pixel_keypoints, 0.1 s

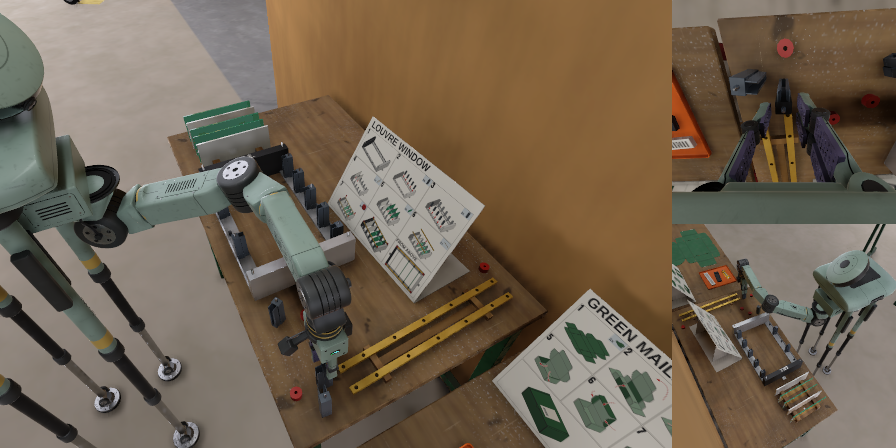R -18 275 807, 0 69 72, -42 -66 63, 33. Base. Camera 871, 0 -69 -72

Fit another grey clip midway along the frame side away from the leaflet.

R489669525494727525486697519 B500500500
